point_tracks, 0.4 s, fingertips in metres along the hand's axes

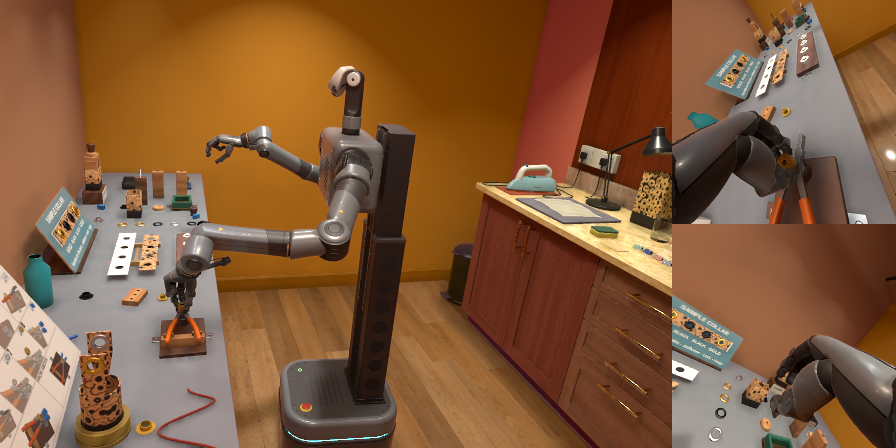R -504 -276 2070, -65 72 25, -76 -61 -22, 26, tips 16 25 124, 25 68 124, 6 68 124, -13 40 66. L -430 224 1415, -9 94 33, 69 30 -66, 19, tips 17 -29 123, 25 -65 125, 6 -64 124, -14 -43 56. Base. Camera 809, 9 -93 -34
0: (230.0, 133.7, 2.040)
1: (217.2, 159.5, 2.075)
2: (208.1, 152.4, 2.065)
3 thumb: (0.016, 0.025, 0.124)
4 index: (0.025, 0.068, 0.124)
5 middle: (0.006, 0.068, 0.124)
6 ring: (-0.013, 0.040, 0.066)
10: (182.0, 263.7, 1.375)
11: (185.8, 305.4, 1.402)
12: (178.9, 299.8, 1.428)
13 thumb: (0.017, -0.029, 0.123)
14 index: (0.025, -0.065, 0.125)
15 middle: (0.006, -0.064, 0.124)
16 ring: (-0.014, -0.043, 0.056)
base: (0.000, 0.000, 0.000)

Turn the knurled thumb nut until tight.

0: (229.7, 133.7, 2.039)
1: (217.0, 159.6, 2.075)
2: (207.9, 152.5, 2.065)
3 thumb: (0.016, 0.026, 0.124)
4 index: (0.026, 0.068, 0.124)
10: (181.4, 264.6, 1.373)
11: (180.5, 305.4, 1.403)
12: (183.4, 301.3, 1.425)
13 thumb: (0.017, -0.039, 0.120)
14 index: (0.025, -0.058, 0.123)
15 middle: (0.006, -0.058, 0.122)
16 ring: (-0.013, -0.043, 0.056)
